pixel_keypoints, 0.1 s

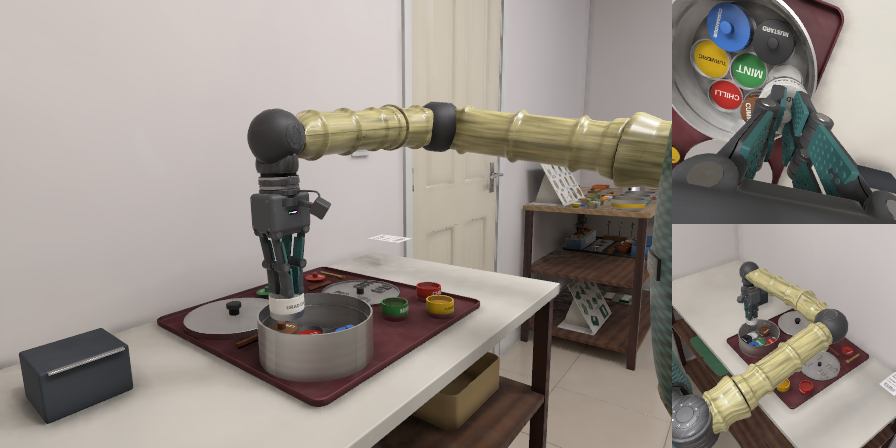R -82 95 716, 4 98 17, -67 16 -72, 9. Base. Camera 361, -4 -98 -17

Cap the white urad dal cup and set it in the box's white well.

R445484501455590497445595506 B500500500
